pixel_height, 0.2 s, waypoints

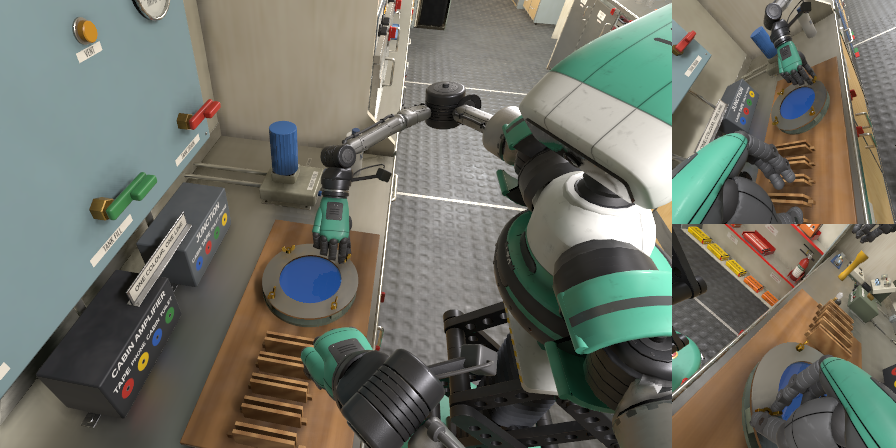R 30 663 619, 0 100 0, -7 0 -100, 0, tips 38 36 124, 22 57 126, 6 43 74, -10 40 66, -21 39 59. L 35 502 237, 0 100 0, 34 0 -94, 25, tips 15 -27 124, 23 -67 126, 6 -68 125, -10 -40 66, -22 -39 59. Base. Camera 722, 3 68 74, 100 -4 0

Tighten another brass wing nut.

R338253060500519500500t501506499i498497500m500500500r500500500l500500500 L348386220500500500499t500500500i500500500m500500500r500499499l500500500 B500500500
